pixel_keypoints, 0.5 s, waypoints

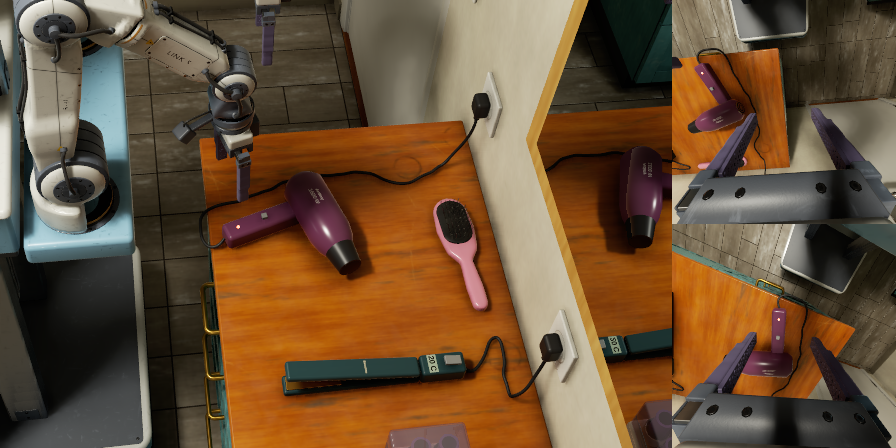R -170 -83 1828, -7 56 83, -43 -77 48, 80. L -123 -315 1907, -8 56 82, -15 -82 55, 80. Camera 2510, 8 -56 -82

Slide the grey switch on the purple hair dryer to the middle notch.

R394353498405457498382389498 L429148500424191500431255500
